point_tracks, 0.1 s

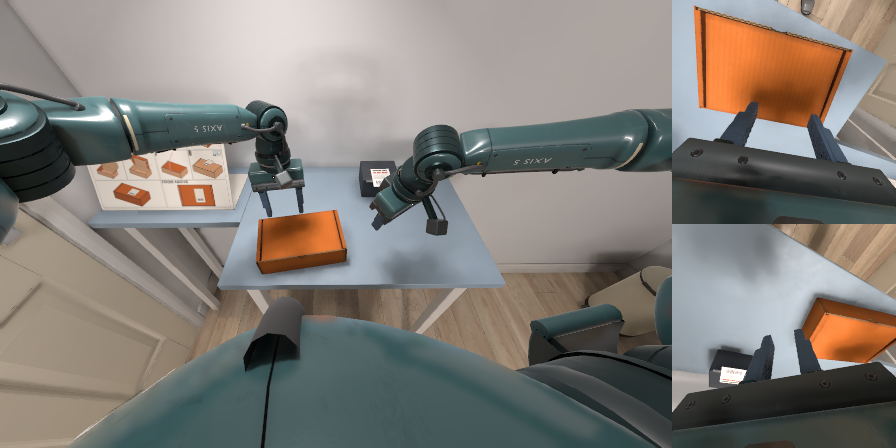R 106 -8 504, -18 44 88, -79 46 -40, 28. L -126 -37 554, 1 72 69, -98 13 -12, 66. Base. Head -11 49. Camera 516, 0 -66 -75
0: (406.8, 188.8, 0.398)
1: (389.6, 214.7, 0.513)
2: (374.4, 224.4, 0.494)
10: (274.5, 164.2, 0.471)
11: (266.3, 210.2, 0.549)
12: (301.5, 206.0, 0.559)
base: (0.000, 0.000, 0.000)
head: (-0.199, 0.849)

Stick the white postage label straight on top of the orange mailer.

0: (432.5, 175.0, 0.408)
1: (407.0, 203.8, 0.522)
2: (395.7, 214.9, 0.499)
10: (275.6, 157.2, 0.460)
11: (267.3, 204.0, 0.541)
12: (302.9, 199.9, 0.551)
head: (-0.202, 0.847)
